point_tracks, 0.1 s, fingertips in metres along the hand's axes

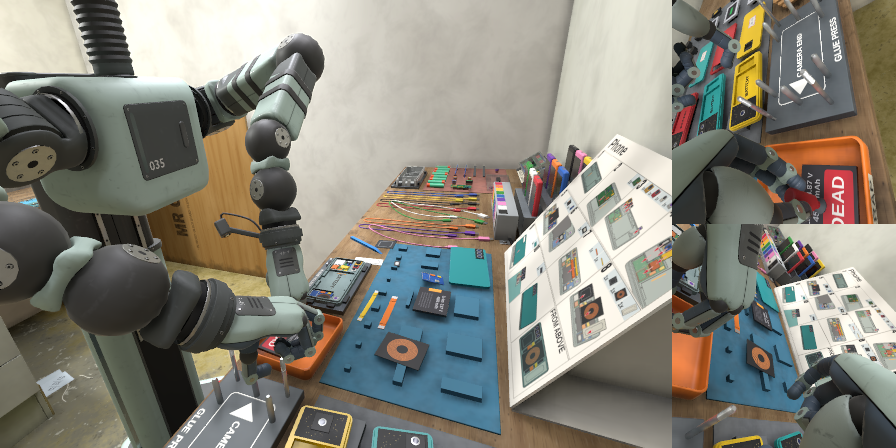R -52 158 385, 24 86 45, 85 -41 33, 29, tips 13 11 91, 13 67 91, 6 37 62, -8 34 55. L -82 148 524, -3 84 55, -32 -53 79, 5, tips 12 -30 105, 20 -47 105, 6 -48 105, -9 -36 47. Base. Camera 381, -6 -92 -38
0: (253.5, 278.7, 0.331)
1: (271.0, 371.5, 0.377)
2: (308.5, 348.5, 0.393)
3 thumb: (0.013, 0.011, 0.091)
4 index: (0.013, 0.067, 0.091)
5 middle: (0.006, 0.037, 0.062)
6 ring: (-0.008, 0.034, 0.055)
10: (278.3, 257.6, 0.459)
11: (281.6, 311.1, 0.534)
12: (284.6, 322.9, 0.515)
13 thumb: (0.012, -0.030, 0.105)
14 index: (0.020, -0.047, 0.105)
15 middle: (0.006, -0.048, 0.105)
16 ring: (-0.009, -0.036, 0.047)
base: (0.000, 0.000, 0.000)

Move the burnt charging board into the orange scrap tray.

0: (253.5, 278.5, 0.331)
1: (270.9, 371.5, 0.377)
2: (308.7, 348.2, 0.394)
3 thumb: (0.012, 0.010, 0.091)
10: (277.7, 254.5, 0.461)
11: (281.6, 311.0, 0.532)
12: (284.1, 320.2, 0.516)
13 thumb: (0.014, -0.039, 0.102)
14 index: (0.019, -0.043, 0.103)
15 middle: (0.005, -0.044, 0.103)
